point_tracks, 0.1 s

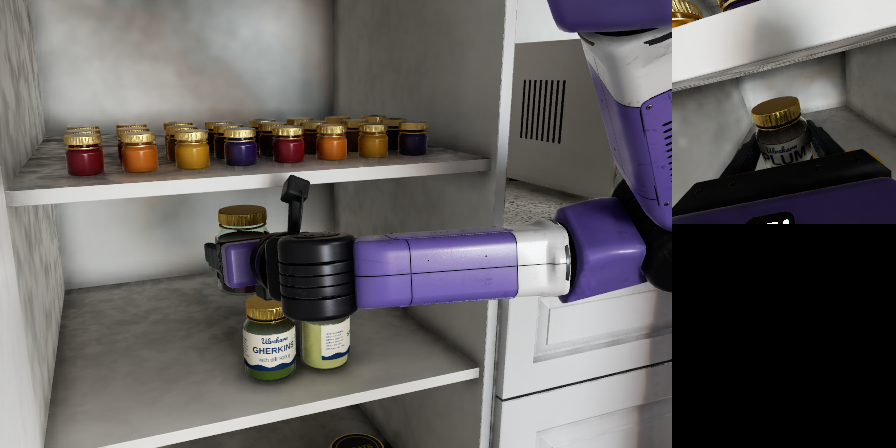R -124 33 797, -41 -6 91, 91 -11 41, 71. Camera 412, -1 -97 -25
0: (269.7, 257.5, 0.688)
1: (206.8, 252.3, 0.778)
2: (273.7, 243.4, 0.816)

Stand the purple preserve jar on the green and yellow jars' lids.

0: (306.2, 257.6, 0.710)
1: (246.7, 251.0, 0.804)
2: (303.5, 243.6, 0.835)
